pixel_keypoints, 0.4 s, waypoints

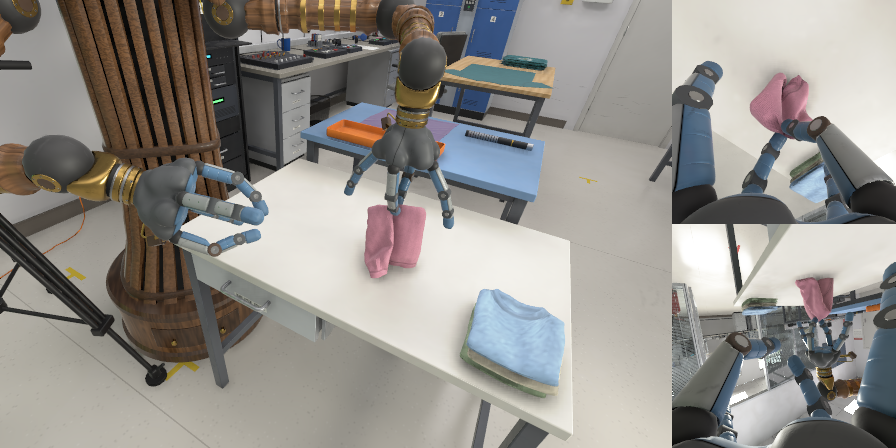R -138 -4 579, 90 29 32, 27 -96 10, 21, tips 0 -20 178, 146 0 157, 0 21 179, -146 0 157. L 131 -42 745, -5 82 57, 50 -47 73, 0, tips 0 8 177, 115 0 177, -5 -11 178, -115 0 177. Base. Camera 1231, 6 -82 -57

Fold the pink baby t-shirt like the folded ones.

R345462500415515499422476500i500500500m500500500r499500499 L565405496558476501555483502t500478484i500500500m504535473r499500500 B500500500
